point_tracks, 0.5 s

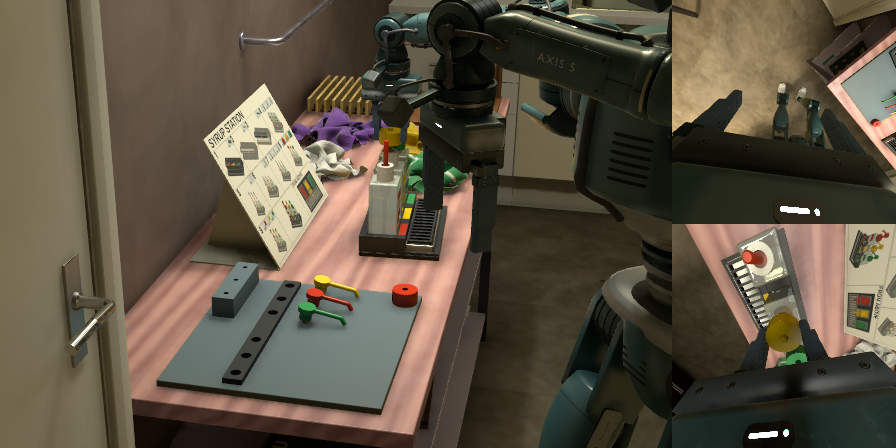R 108 -177 2164, 0 92 39, -97 -10 23, 42. L 128 -5 1166, 0 92 39, -33 -37 87, 110. Base. Camera 884, 0 -92 -39
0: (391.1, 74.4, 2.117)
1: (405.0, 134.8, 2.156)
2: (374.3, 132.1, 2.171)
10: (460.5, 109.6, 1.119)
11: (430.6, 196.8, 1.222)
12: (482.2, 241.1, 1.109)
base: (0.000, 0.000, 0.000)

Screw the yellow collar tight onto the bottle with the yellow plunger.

0: (391.0, 85.1, 2.125)
1: (402.5, 144.9, 2.166)
2: (376.6, 142.6, 2.178)
